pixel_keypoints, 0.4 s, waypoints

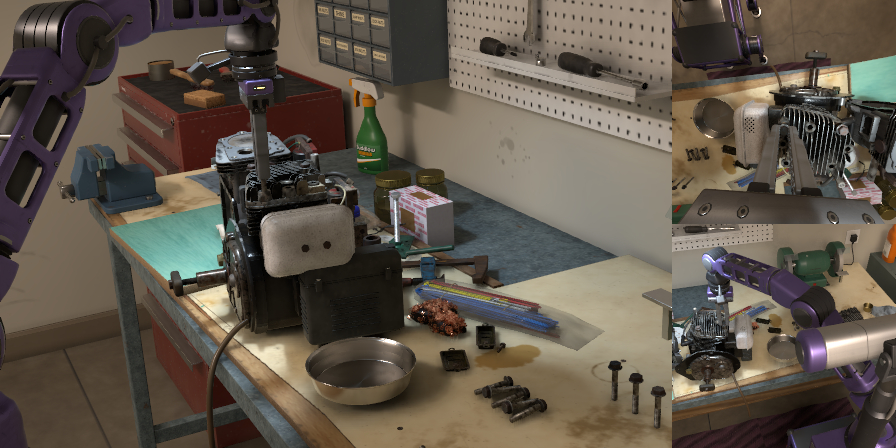R -108 -82 1496, 6 95 32, -22 -30 93, 12. Camera 663, -7 -94 -32

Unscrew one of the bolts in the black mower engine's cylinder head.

R419296500432416507421415493
